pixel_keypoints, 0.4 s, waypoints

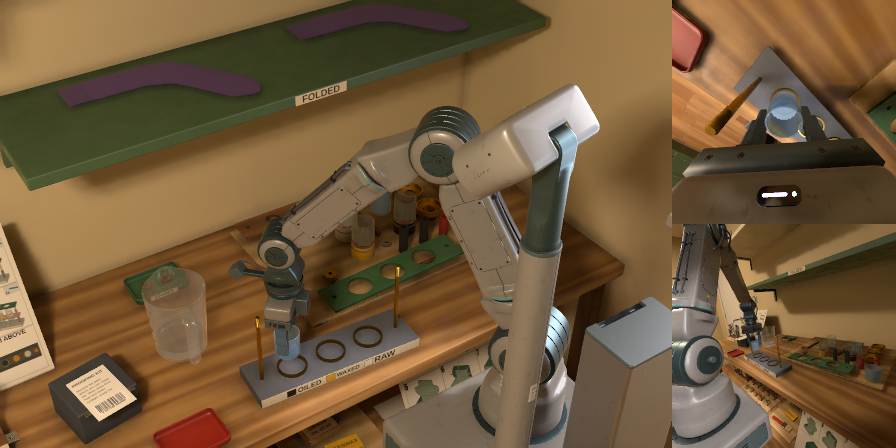R -90 211 1770, 1 80 60, 20 -59 78, 47. Base. Camera 1328, -1 -80 -60

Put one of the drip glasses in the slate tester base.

R453616511451705512459671509 B500500500
